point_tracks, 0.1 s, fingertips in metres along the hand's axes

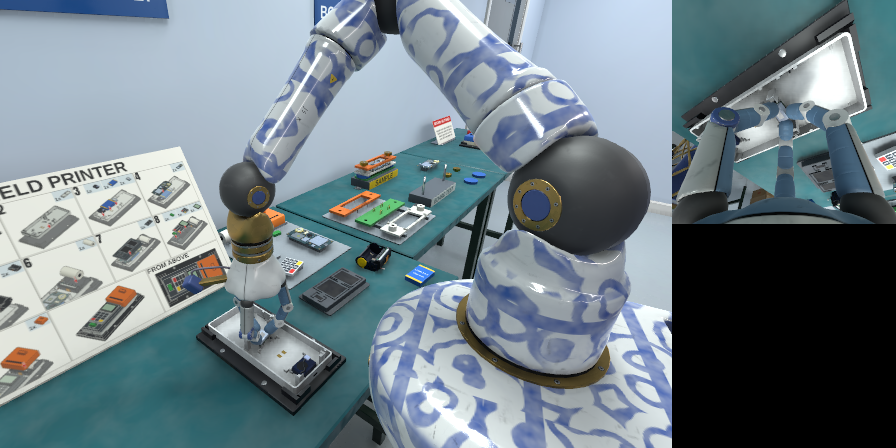R -127 178 607, -3 90 44, 16 -44 89, 12, tips 0 -16 144, 10 6 144, -11 10 145. Base. Camera 469, 2 -89 -45
0: (253.9, 269.1, 0.554)
1: (255.8, 336.2, 0.593)
2: (262.4, 322.9, 0.621)
3 thumb: (0.000, -0.016, 0.144)
4 index: (0.010, 0.006, 0.144)
5 middle: (-0.011, 0.010, 0.145)
base: (0.000, 0.000, 0.000)

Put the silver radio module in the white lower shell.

0: (253.7, 269.5, 0.555)
1: (256.2, 335.7, 0.596)
2: (262.1, 323.6, 0.621)
3 thumb: (0.000, -0.014, 0.144)
4 index: (0.011, 0.006, 0.143)
5 middle: (-0.010, 0.006, 0.144)
